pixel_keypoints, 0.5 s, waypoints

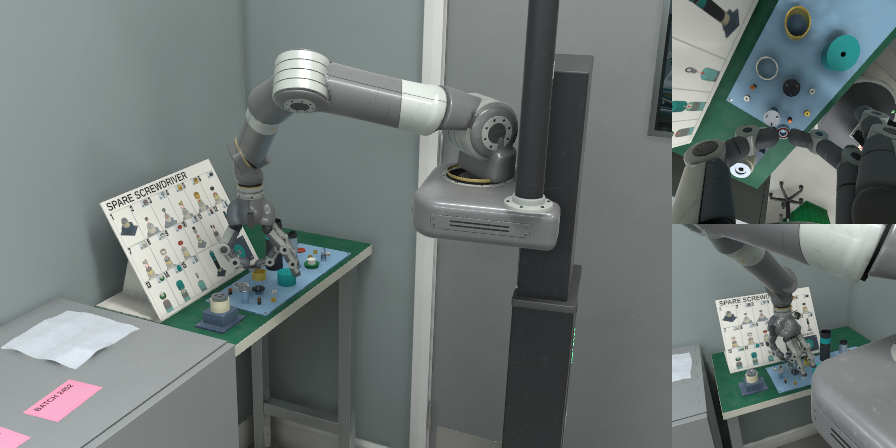R -196 100 2117, 0 94 34, 100 -3 8, 10, tips 0 -19 158, 30 100 174, 0 15 161, -30 100 173. Base. Camera 899, 0 -94 -34

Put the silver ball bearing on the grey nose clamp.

R382512453380587454389586454t500512493i500495502m500480488r500495503 B500500500
